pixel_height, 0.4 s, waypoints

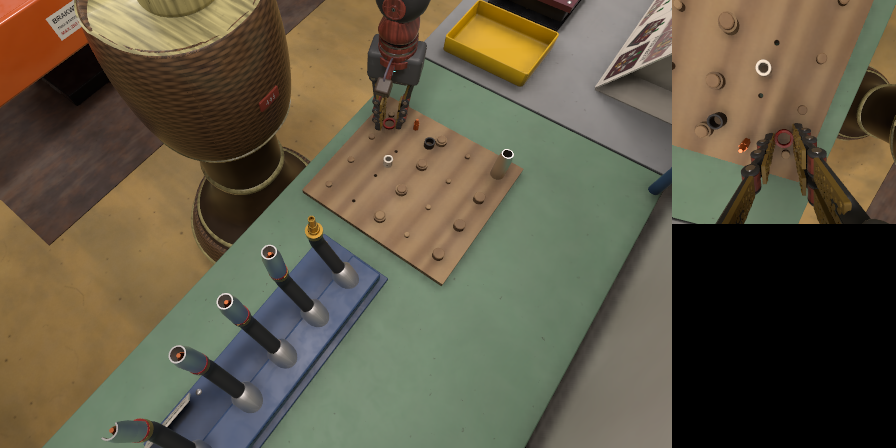R 75 691 574, -1 100 1, -96 -1 29, 25. Camera 711, -4 90 44, 100 5 0

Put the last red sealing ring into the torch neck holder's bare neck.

R390110043500506500494
